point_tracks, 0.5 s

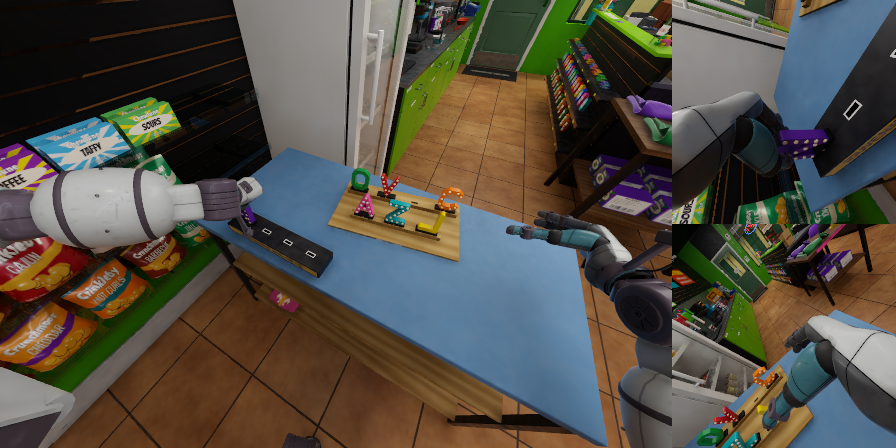R 459 0 526, -49 -35 80, 87 -21 45, 119, tips 21 -14 152, 30 130 154, 6 130 155. L -316 -71 731, -60 21 78, -49 67 -55, 12, tips 20 -38 153, 33 -69 155, 9 -70 154. Base. Head 14 49. Camera 625, 0 -65 -76
0: (604.4, 245.1, 0.430)
1: (515.2, 229.7, 0.495)
2: (543.8, 217.2, 0.557)
3: (0.021, -0.014, 0.152)
4: (0.030, 0.130, 0.154)
5: (0.006, 0.130, 0.155)
10: (249.0, 189.4, 0.638)
11: (234.5, 204.3, 0.722)
12: (241.6, 198.3, 0.740)
13: (0.020, -0.038, 0.153)
14: (0.033, -0.069, 0.155)
15: (0.009, -0.070, 0.154)
base: (0.000, 0.000, 0.000)
head: (0.239, 0.859)

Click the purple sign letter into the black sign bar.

0: (603.5, 244.7, 0.432)
1: (514.6, 229.5, 0.496)
2: (543.2, 217.1, 0.558)
10: (250.6, 193.8, 0.651)
11: (237.5, 206.9, 0.739)
12: (241.9, 203.2, 0.750)
13: (0.026, -0.073, 0.139)
14: (0.030, -0.051, 0.148)
15: (0.007, -0.054, 0.146)
head: (0.239, 0.858)
